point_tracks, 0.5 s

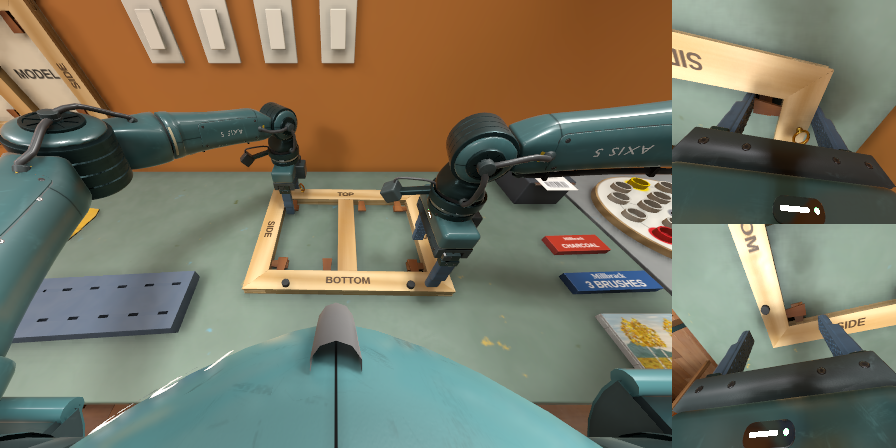R 162 57 405, 0 68 73, 2 -73 68, 90. L -117 -68 612, 1 68 73, 3 -73 68, 76. Base. Head 0 47. Camera 1217, 0 -68 -73
0: (448.9, 205.9, 0.317)
1: (432.9, 282.7, 0.367)
2: (417.3, 231.6, 0.442)
10: (284.5, 158.9, 0.524)
11: (294.7, 187.0, 0.645)
12: (289.0, 210.2, 0.579)
base: (0.000, 0.000, 0.000)
head: (0.000, 0.822)

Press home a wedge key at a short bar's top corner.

0: (467.9, 201.1, 0.310)
1: (445.8, 271.8, 0.371)
2: (432.7, 234.5, 0.426)
10: (284.4, 158.3, 0.522)
11: (295.1, 185.2, 0.647)
12: (288.3, 211.8, 0.572)
